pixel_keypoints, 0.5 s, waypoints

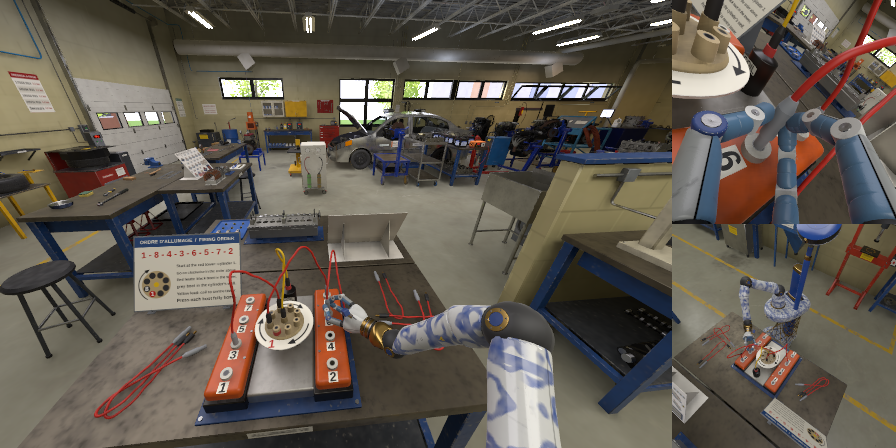R -22 281 788, -76 -23 61, 65 -41 64, 8, tips 0 -18 146, 4 8 142, -6 7 142. Base. Camera 751, 0 -89 -46

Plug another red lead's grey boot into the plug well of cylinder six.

R520634489492622507495617498t500523487i483485484m518486485 B500500500
